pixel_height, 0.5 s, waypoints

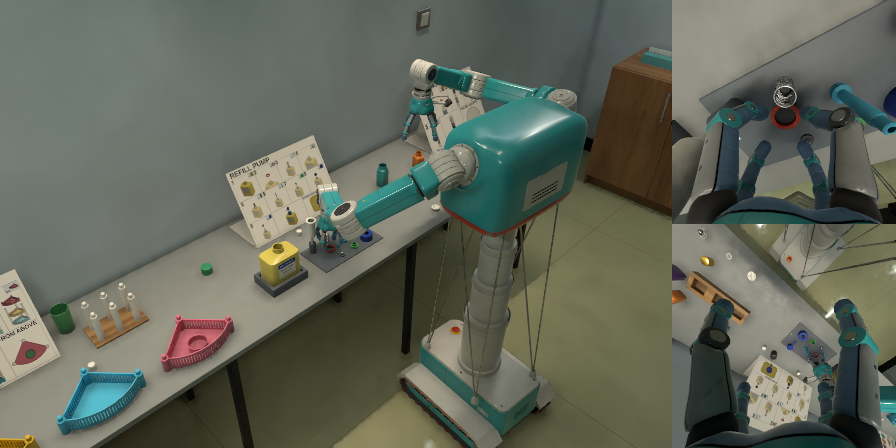R 264 975 1837, 0 100 0, -79 0 -61, 126, tips 0 -73 123, 72 0 123, 0 72 123, -72 0 123. L -62 1350 1700, 0 100 -1, 47 1 88, 49, tips 0 31 123, 31 0 123, 0 -31 123, -31 0 123. Base. Camera 1396, -2 60 80, 100 3 0

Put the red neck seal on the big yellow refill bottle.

L329248015500497501501t500500500i501500500m500499500r499500500 B500500500
